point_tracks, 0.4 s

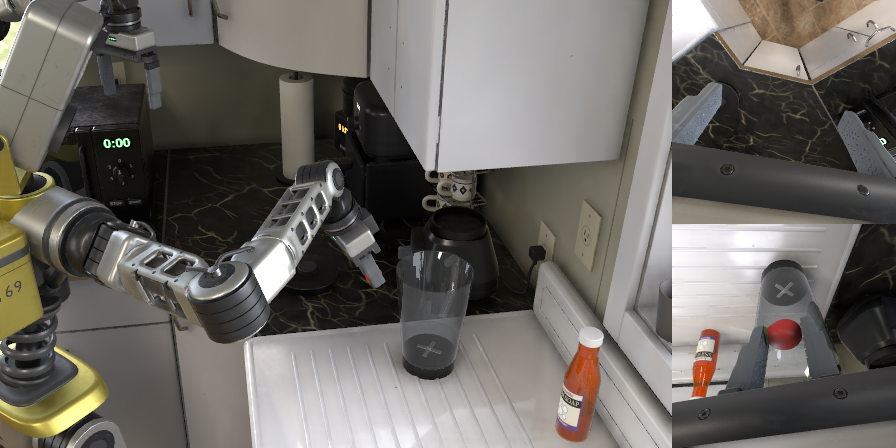R 60 83 1315, 41 70 58, -40 -43 81, 31. L -366 -232 1396, 0 87 49, -81 -29 51, 110. Camera 948, 0 -87 -49
0: (341.9, 222.0, 1.245)
1: (377.4, 279.5, 1.294)
2: (364.0, 264.8, 1.336)
10: (121.7, 26.8, 1.337)
11: (107.0, 86.2, 1.429)
12: (155.9, 100.9, 1.363)

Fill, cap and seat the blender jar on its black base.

0: (391.8, 205.7, 1.273)
1: (429.7, 261.6, 1.315)
2: (419.5, 247.0, 1.357)
10: (122.1, 26.8, 1.337)
11: (107.4, 86.2, 1.430)
12: (156.3, 100.9, 1.363)
